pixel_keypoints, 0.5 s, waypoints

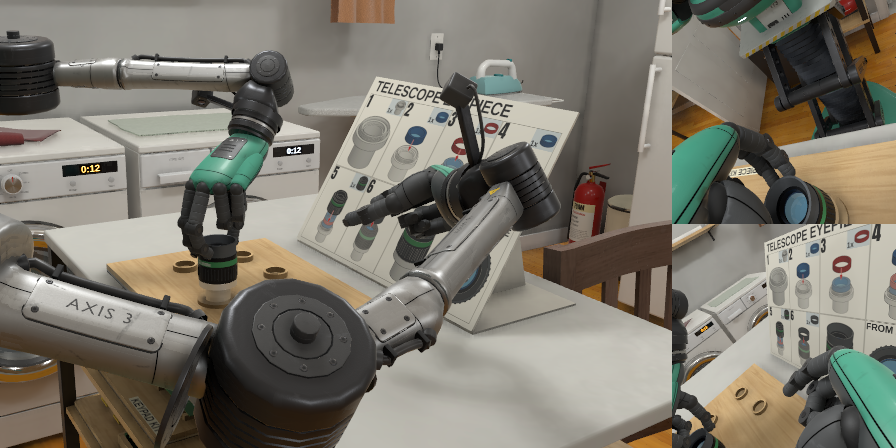R 37 -17 874, -84 29 46, 39 -26 88, 44, tips 15 6 124, 15 87 126, 6 44 75, -10 41 66, -21 39 60. L -152 23 968, -3 96 28, 49 -24 84, 46, tips 14 -13 124, 24 -75 125, 5 -74 124, -10 -43 57, -22 -42 51. Camera 398, 3 -96 -29

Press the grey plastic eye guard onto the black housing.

R628426500521488498542467503t500500499i500500500m499500500r500500500l500500500 L375346492397478500356501485t501506500i500490500m501490501r500502507l501502507
